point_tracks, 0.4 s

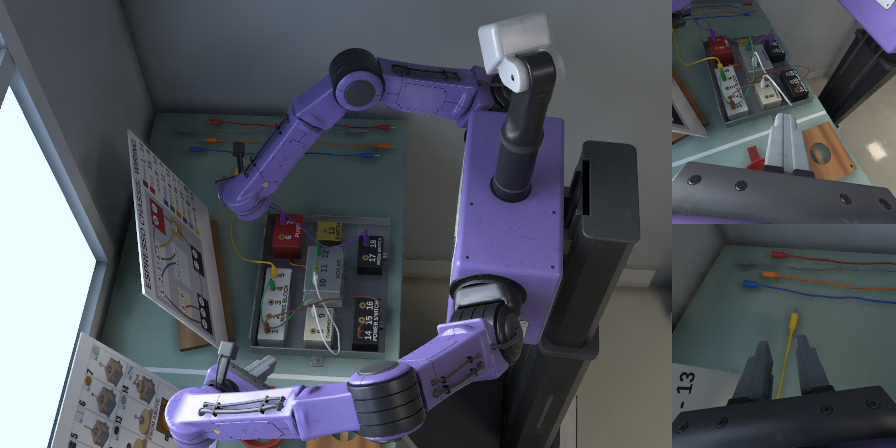R -223 -97 1942, -22 -21 95, 95 -28 16, 28. L -118 245 1515, 48 -25 84, 83 45 -33, 0. Base. Camera 1624, -3 -56 -83
0: (240.6, 188.6, 1.827)
1: (223.6, 182.4, 1.938)
2: (244.7, 176.4, 1.946)
10: (226.4, 393.8, 1.414)
11: (271.3, 367.9, 1.512)
12: (262.0, 362.1, 1.518)
base: (0.000, 0.000, 0.000)

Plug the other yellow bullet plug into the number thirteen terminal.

0: (227.4, 184.3, 1.889)
1: (224.5, 166.7, 2.000)
2: (242.0, 166.1, 2.000)
10: (226.2, 393.6, 1.414)
11: (271.3, 367.8, 1.512)
12: (261.8, 361.8, 1.519)
